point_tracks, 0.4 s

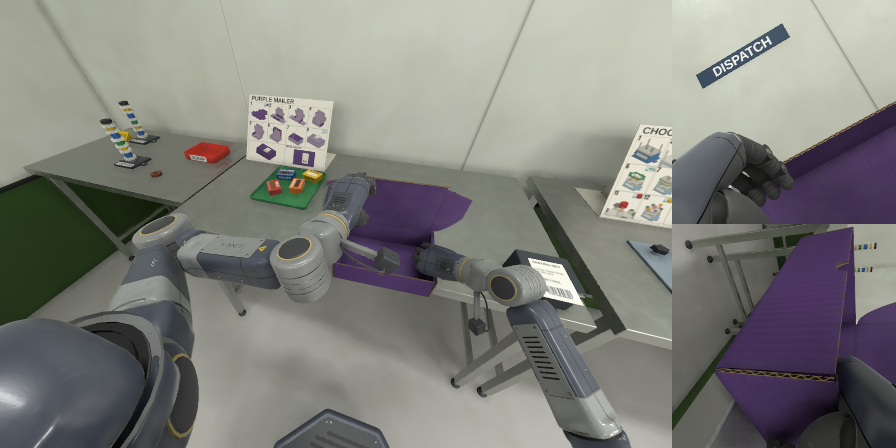R 260 114 630, 24 8 97, -94 -23 25, 5, tips 15 39 123, 20 58 124, 4 60 125, -13 61 121, -27 63 109. L 66 -42 476, 38 5 92, -16 99 1, 39, tips 15 -20 124, 21 -74 125, 4 -74 125, -12 -75 122, -27 -77 110. Base. Head 17 43. Camera 1336, 0 -73 -68
0: (435.7, 268.5, 0.514)
1: (432.2, 264.6, 0.627)
2: (422.8, 262.1, 0.634)
3: (0.015, 0.039, 0.123)
4: (0.020, 0.058, 0.124)
5: (0.004, 0.060, 0.125)
6: (-0.013, 0.061, 0.121)
7: (-0.027, 0.063, 0.109)
10: (347.5, 193.6, 0.365)
11: (363.7, 216.9, 0.477)
12: (368.2, 189.5, 0.476)
13: (0.015, -0.020, 0.124)
14: (0.021, -0.074, 0.125)
15: (0.004, -0.074, 0.125)
16: (-0.012, -0.075, 0.122)
17: (-0.027, -0.077, 0.110)
base: (0.000, 0.000, 0.000)
head: (0.299, 0.744)

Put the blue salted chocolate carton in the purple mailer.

0: (410.6, 249.5, 0.557)
1: (410.7, 248.6, 0.671)
2: (403.9, 246.9, 0.676)
3: (0.018, 0.053, 0.117)
4: (0.020, 0.052, 0.122)
5: (0.004, 0.056, 0.123)
6: (-0.013, 0.060, 0.121)
10: (309.4, 182.4, 0.392)
11: (330.2, 222.8, 0.490)
12: (336.9, 192.7, 0.507)
13: (0.015, -0.013, 0.124)
14: (0.021, -0.082, 0.125)
15: (0.004, -0.082, 0.125)
16: (-0.012, -0.082, 0.122)
17: (-0.027, -0.084, 0.110)
